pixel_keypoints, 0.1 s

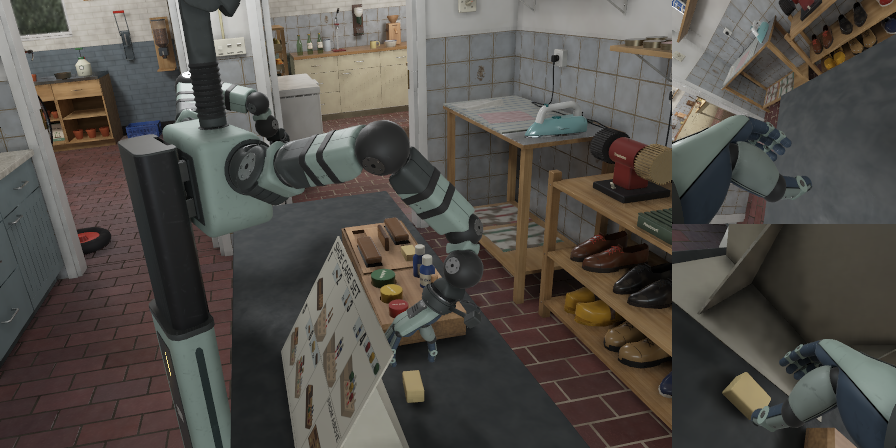R 144 254 1029, 8 92 39, -100 8 1, 60, tips 12 4 105, 17 76 106, 3 76 105, -11 76 102. L -121 -166 1771, 8 92 39, -67 34 -66, 41, tips 13 -13 105, 17 -66 105, 3 -66 106, -10 -66 102. Base. Camera 728, -8 -92 -39

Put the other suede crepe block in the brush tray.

R573624503597702503553707503t500500500i500500500m500500500r500500500 L458369500454427498470418502t500501500i500500500m500500500r500501500 B500500500
